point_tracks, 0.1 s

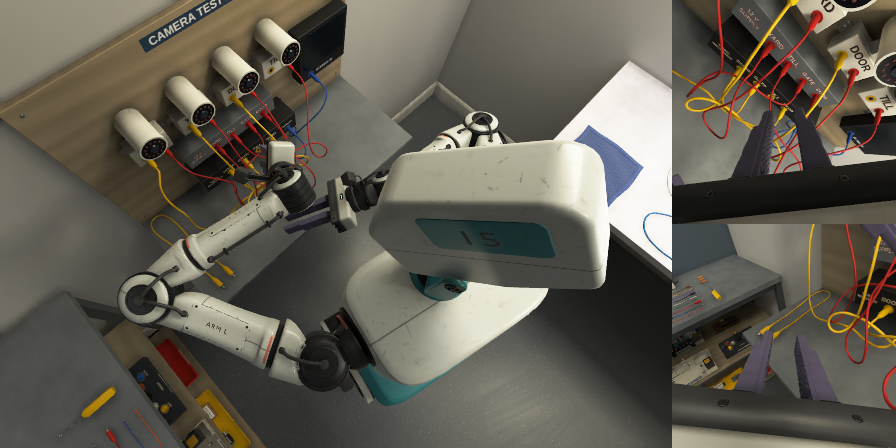R -114 -4 913, -90 32 29, -9 -80 60, 29. L -166 -160 865, -36 -40 84, 9 -91 -39, 27. Base. Camera 1038, 4 -34 -94
0: (332.5, 205.7, 0.879)
1: (289.3, 229.5, 0.899)
2: (289.0, 213.9, 0.928)
10: (276.1, 169.4, 0.764)
11: (264.9, 145.5, 0.856)
12: (264.6, 165.1, 0.875)
base: (0.000, 0.000, 0.000)

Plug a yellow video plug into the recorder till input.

0: (320.4, 219.9, 0.902)
1: (279.9, 246.5, 0.916)
2: (276.3, 229.6, 0.938)
10: (268.6, 179.4, 0.768)
11: (258.8, 157.3, 0.864)
12: (263.7, 176.1, 0.884)
